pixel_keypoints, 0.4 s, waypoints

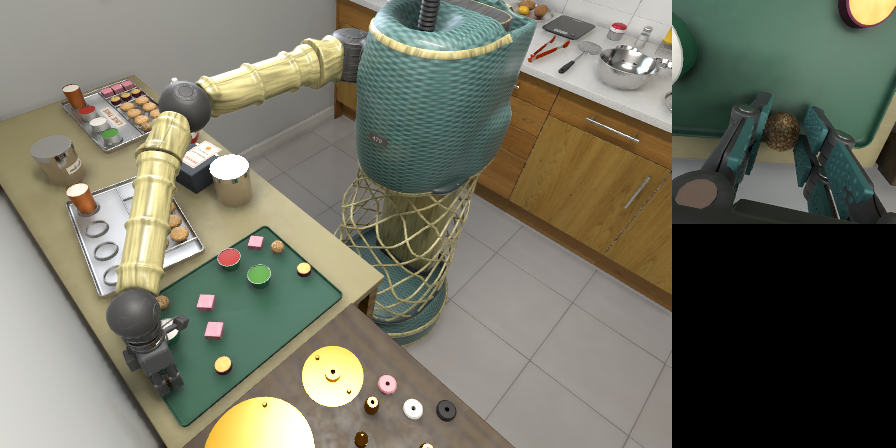R -368 332 897, -2 74 67, 57 56 -60, 33. Base. Camera 938, 2 -67 -74

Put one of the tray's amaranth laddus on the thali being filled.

R308635486320672485327697489 B500500500
